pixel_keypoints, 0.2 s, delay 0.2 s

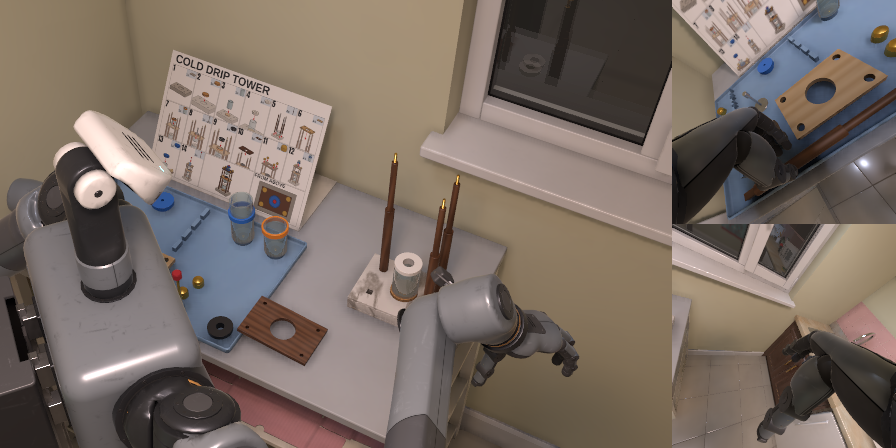R 251 194 1262, -3 69 72, 92 -27 30, 96, tips 17 -13 122, 29 106 123, 6 107 125, -18 107 121. L -570 72 1966, -16 84 53, -42 43 -80, 23, tips 17 -27 124, 25 -67 125, 6 -67 125, -13 -40 67. Base. Camera 2315, 3 -69 -72

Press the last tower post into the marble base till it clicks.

R695627500 L236482499229561497244546500t500500500i500500500m500500500r500500500 B500500500
